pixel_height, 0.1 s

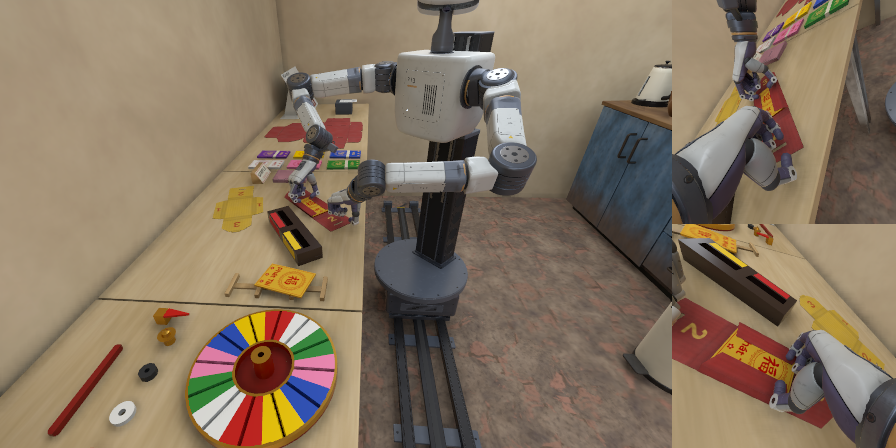R -121 520 962, 12 98 -17, -80 -1 -60, 21, tips 17 23 107, 16 74 109, 6 43 75, -10 40 66, -21 39 59. L 12 513 819, -6 100 7, 61 9 -79, 12, tips 17 -27 106, 17 -66 108, 6 -43 74, -10 -40 66, -22 -39 60. Base. Camera 525, -2 54 84, 100 4 0

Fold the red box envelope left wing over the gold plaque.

R305200005501500499501t500499500i499501501m500500500r500500500l499500500 L345219012500500500501t500500500i500501500m500500500r500500499l500500500 B500500500
